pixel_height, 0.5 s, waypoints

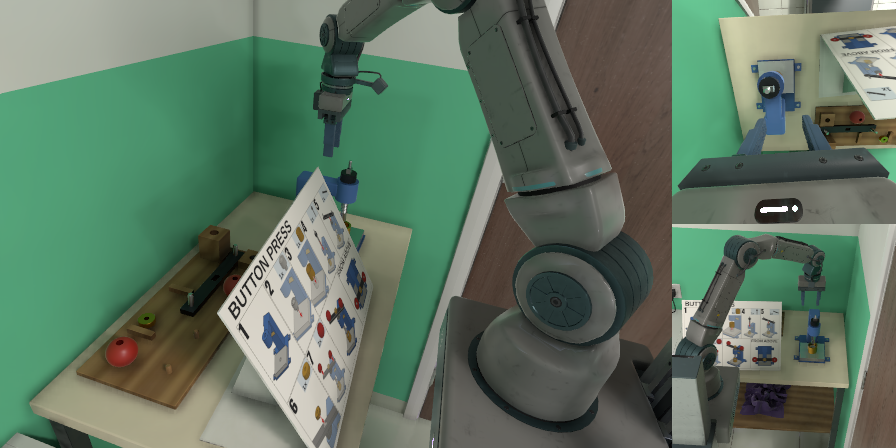R 26 329 855, 1 100 1, -23 1 -97, 51. Base. Camera 594, 6 52 85, 99 -11 0

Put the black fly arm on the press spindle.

R272167232499426499500
